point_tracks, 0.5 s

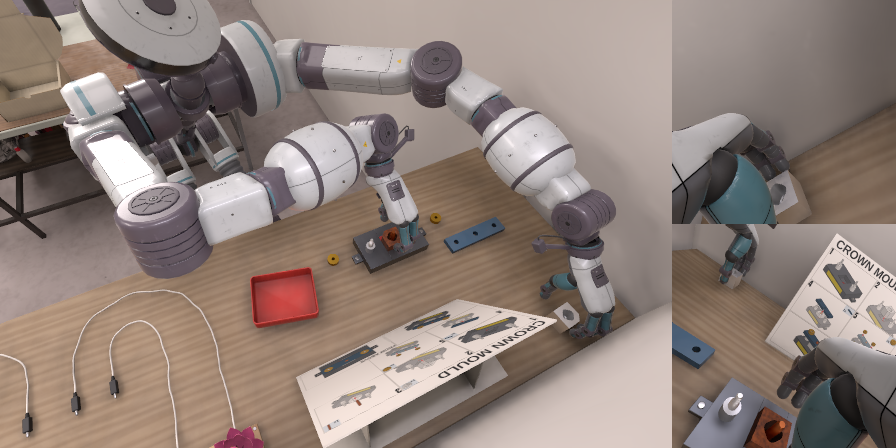R 142 13 911, -2 55 84, 42 76 -49, 66, tips 21 15 153, 34 101 155, 9 101 154. L 519 200 844, -2 57 82, -49 -72 49, 76, tips 21 -9 153, 33 -106 154, 9 -107 154. Base. Camera 854, 2 -54 -84
0: (400.7, 199.2, 0.811)
1: (384.2, 215.4, 0.932)
2: (401.7, 242.2, 0.890)
3: (0.021, 0.015, 0.153)
4: (0.034, 0.101, 0.155)
5: (0.009, 0.101, 0.154)
10: (593.2, 288.1, 0.746)
11: (545.9, 293.1, 0.868)
12: (579.4, 328.4, 0.821)
13: (0.021, -0.009, 0.153)
14: (0.033, -0.106, 0.154)
15: (0.009, -0.107, 0.154)
base: (0.000, 0.000, 0.000)

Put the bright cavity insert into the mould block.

0: (399.6, 206.6, 0.832)
1: (384.9, 223.5, 0.950)
2: (399.2, 245.7, 0.914)
3: (0.021, 0.022, 0.153)
4: (0.034, 0.094, 0.155)
5: (0.009, 0.094, 0.154)
10: (593.2, 288.1, 0.746)
11: (548.1, 295.5, 0.865)
12: (576.9, 325.8, 0.824)
13: (0.021, -0.017, 0.153)
14: (0.033, -0.098, 0.154)
15: (0.009, -0.099, 0.154)
